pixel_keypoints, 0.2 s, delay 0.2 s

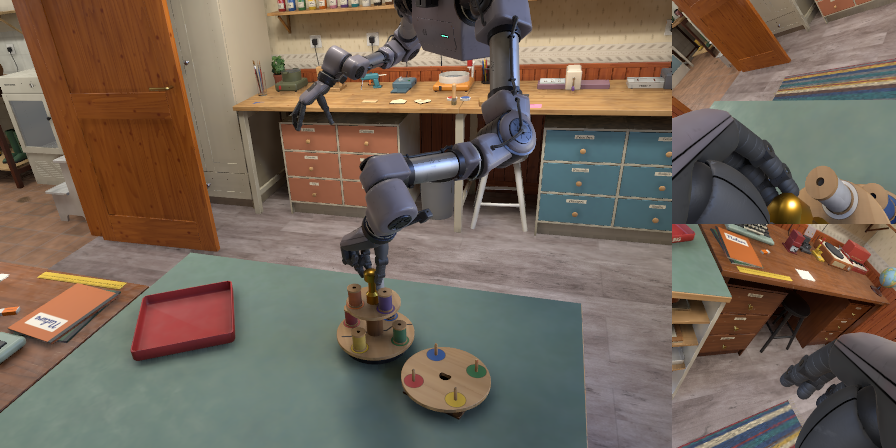R -73 -337 1764, 9 89 45, -95 21 -22, 96, tips 15 -12 123, 26 105 124, 5 106 125, -16 106 122, -40 102 103. L 74 103 1079, 9 89 45, 50 35 -79, 27, tips 15 -26 125, 22 -68 126, 5 -67 125, -11 -40 67, -27 -38 59. Base. Camera 763, -9 -89 -45

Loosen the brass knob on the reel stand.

R474296500 L531495499539577506530569492t505458479i498522492m500518491r500500495l500500497 B500500500
